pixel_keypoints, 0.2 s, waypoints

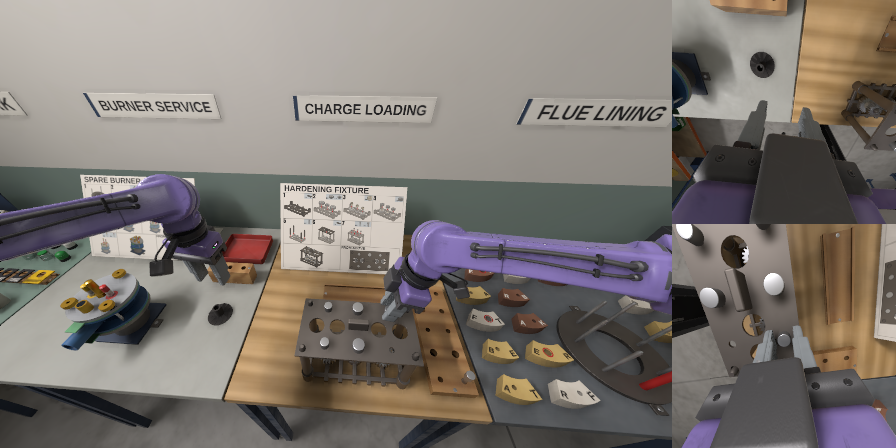R 120 190 504, -26 74 62, 6 -63 78, 26. L -283 118 514, 0 77 63, 98 12 -15, 47. Base. Camera 1483, 0 -78 -63

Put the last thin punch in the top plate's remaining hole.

R580569472 L355518500 B500500500
